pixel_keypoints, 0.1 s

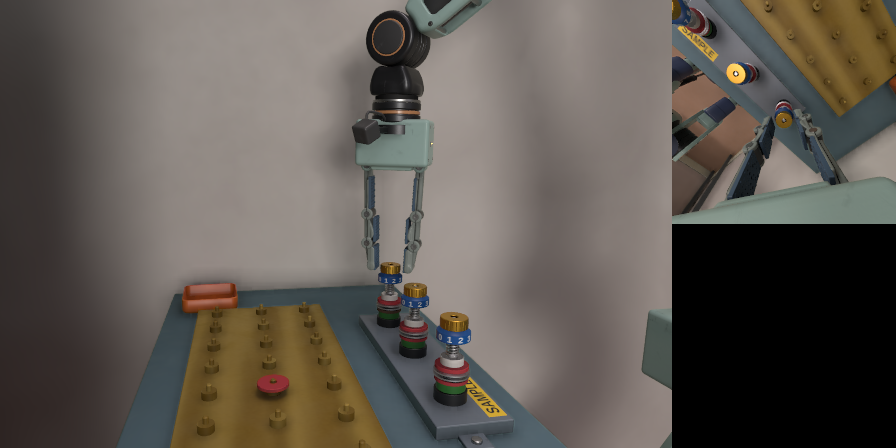R 76 42 696, -2 98 17, -96 -7 29, 36. Base. Camera 1125, 1 -99 -17

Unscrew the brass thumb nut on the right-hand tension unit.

R557414500570549484538539515 B500500500
